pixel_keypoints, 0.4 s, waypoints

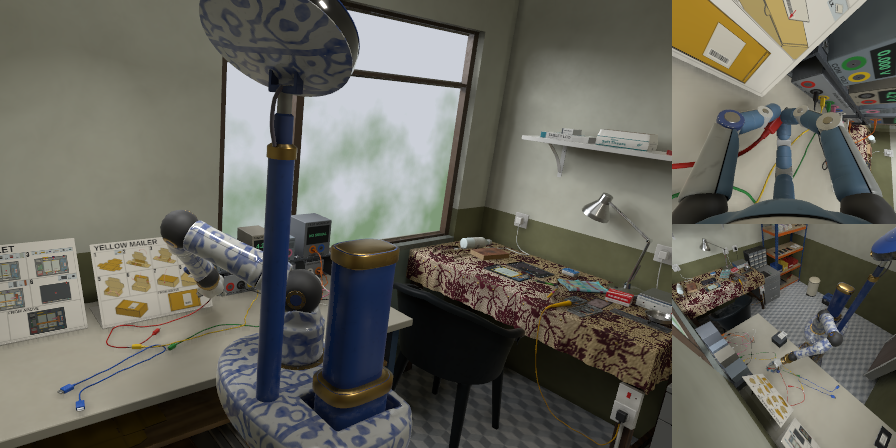R -437 234 1782, -15 30 94, 85 -44 27, 4, tips 0 -13 146, 3 2 142, -11 6 145. Base. Camera 818, 9 -96 -26

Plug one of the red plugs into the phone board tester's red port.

R401585537393598530395595530t499514493i498499499m511485490 B500500500
